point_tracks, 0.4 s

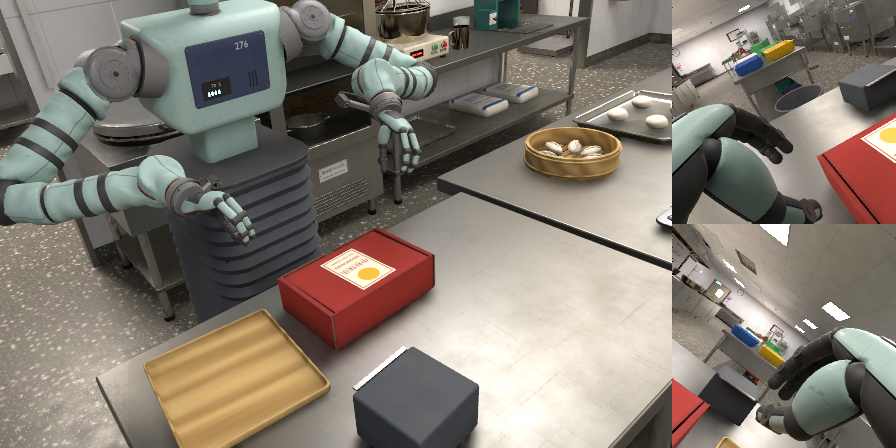R -145 21 842, 65 76 0, 40 -34 -85, 15, tips 13 25 104, 18 53 105, 4 53 105. L 110 -106 994, -7 100 6, -58 -9 81, 46, tips 12 -10 104, 18 -68 105, 3 -68 105. Base. Camera 591, -10 -87 -49
0: (195.3, 178.7, 0.842)
1: (241.4, 239.5, 0.857)
2: (246.9, 232.5, 0.827)
3: (0.013, 0.025, 0.104)
4: (0.018, 0.053, 0.105)
5: (0.004, 0.053, 0.105)
10: (398.6, 102.1, 0.987)
11: (382.1, 166.4, 1.020)
12: (405.5, 166.5, 0.968)
13: (0.012, -0.010, 0.104)
14: (0.018, -0.068, 0.105)
15: (0.003, -0.068, 0.105)
base: (0.000, 0.000, 0.000)

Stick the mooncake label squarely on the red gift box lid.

done
